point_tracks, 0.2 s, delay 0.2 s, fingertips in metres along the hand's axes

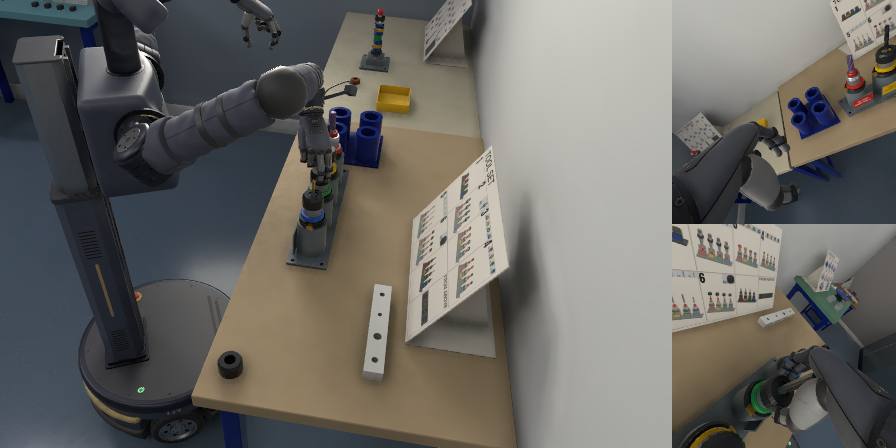R -39 -130 1332, -6 76 65, 22 64 -74, 41, tips 10 19 124, 24 75 125, 6 75 125, -10 43 56, -22 42 51. L -221 -528 1585, -6 76 65, -100 -1 -8, 46, tips 15 -16 124, 24 -77 125, 6 -78 125, -10 -40 66, -21 -39 59. Base. Camera 937, 6 -76 -65
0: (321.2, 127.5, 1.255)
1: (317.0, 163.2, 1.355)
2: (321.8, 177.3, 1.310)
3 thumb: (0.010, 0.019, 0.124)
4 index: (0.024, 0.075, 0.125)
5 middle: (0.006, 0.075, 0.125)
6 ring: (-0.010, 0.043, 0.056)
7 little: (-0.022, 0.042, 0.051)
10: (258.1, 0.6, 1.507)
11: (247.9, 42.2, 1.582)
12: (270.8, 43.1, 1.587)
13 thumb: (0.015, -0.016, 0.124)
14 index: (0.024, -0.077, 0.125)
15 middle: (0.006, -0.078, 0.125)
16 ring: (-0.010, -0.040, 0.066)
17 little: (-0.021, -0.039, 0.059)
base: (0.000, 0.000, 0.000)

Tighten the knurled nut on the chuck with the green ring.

0: (321.2, 127.4, 1.255)
1: (316.2, 162.8, 1.356)
2: (322.5, 177.7, 1.309)
3 thumb: (0.008, 0.016, 0.124)
4 index: (0.025, 0.077, 0.125)
5 middle: (0.007, 0.079, 0.125)
6 ring: (-0.011, 0.043, 0.055)
7 little: (-0.021, 0.041, 0.052)
10: (258.1, 0.6, 1.507)
11: (247.9, 42.2, 1.582)
12: (270.9, 43.1, 1.588)
